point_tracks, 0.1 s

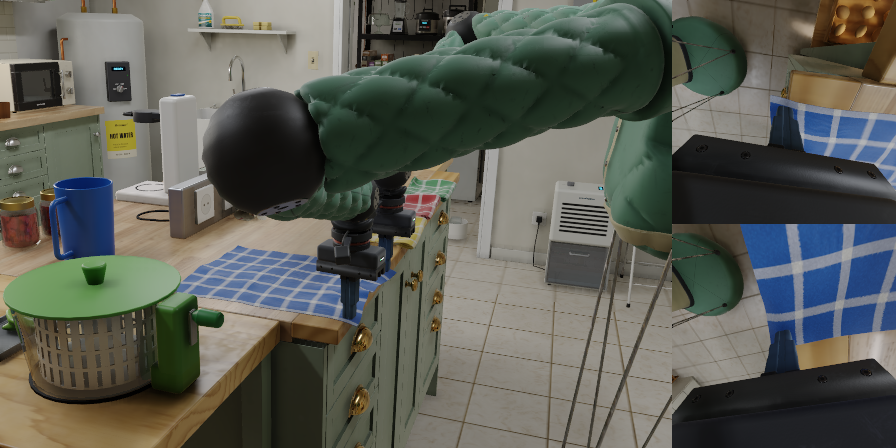R 104 87 1401, -2 96 28, -94 -12 31, 0. L 24 153 1168, -2 96 28, -91 -14 39, 0. Base. Camera 1400, 2 -96 -28
0: (386.6, 209.2, 1.367)
1: (388.6, 264.6, 1.398)
2: (379.4, 263.3, 1.404)
10: (350.4, 245.4, 1.134)
11: (343.3, 308.9, 1.172)
12: (353.7, 311.1, 1.164)
base: (0.000, 0.000, 0.000)

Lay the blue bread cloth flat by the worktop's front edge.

0: (386.8, 209.4, 1.367)
1: (388.9, 264.7, 1.398)
2: (379.8, 263.5, 1.404)
10: (350.2, 245.5, 1.134)
11: (343.2, 309.0, 1.172)
12: (353.6, 311.1, 1.164)
